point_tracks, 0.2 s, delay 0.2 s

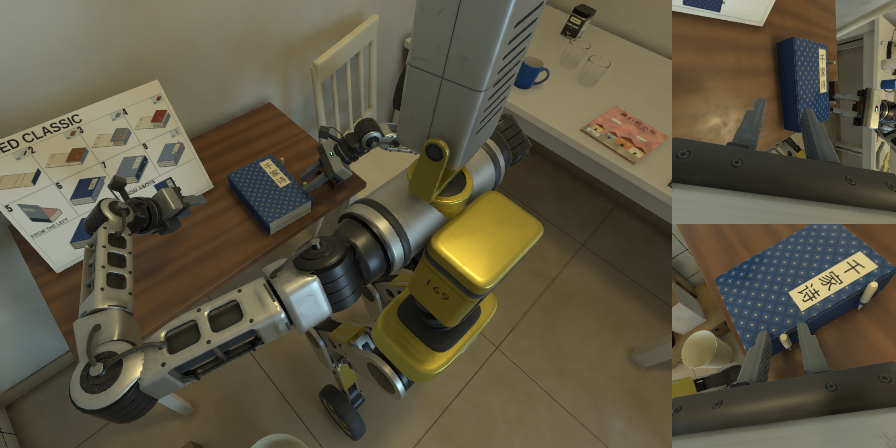R -79 -111 990, -77 54 35, -31 -79 53, 30. L -322 -40 829, 32 -17 93, 79 -51 -36, 40. Base. Camera 821, 6 -57 -82
0: (340.2, 154.5, 0.948)
1: (308.2, 188.5, 0.976)
2: (303.1, 174.7, 1.003)
10: (149.2, 212.5, 0.717)
11: (200.1, 197.9, 0.819)
12: (182.7, 211.9, 0.840)
base: (0.000, 0.000, 0.000)

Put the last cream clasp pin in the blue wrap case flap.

0: (349.5, 142.6, 0.927)
1: (316.4, 177.7, 0.956)
2: (311.1, 164.0, 0.983)
10: (149.3, 212.5, 0.717)
11: (200.2, 197.9, 0.819)
12: (182.8, 211.9, 0.840)
